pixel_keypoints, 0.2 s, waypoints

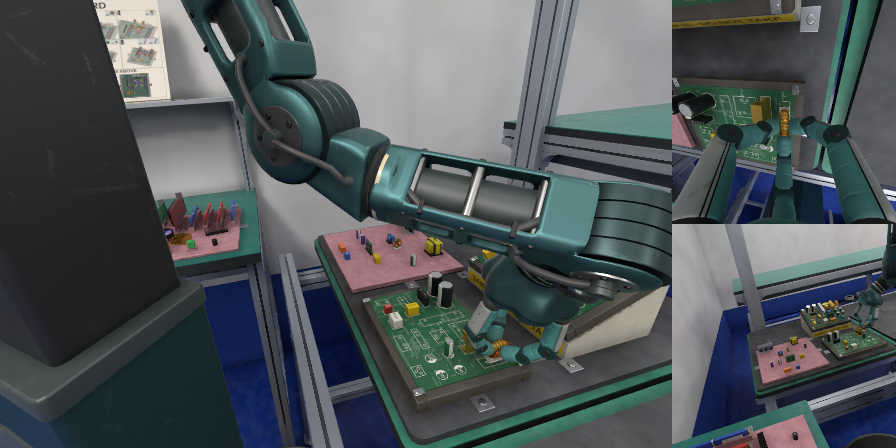R 212 157 416, -2 81 58, -26 56 -79, 11, tips 0 -14 151, 12 7 152, -12 7 152. Base. Camera 334, -6 -91 -40

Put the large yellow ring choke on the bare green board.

R694583508657668495659688516t500508496i492493495m508493495 B500500500
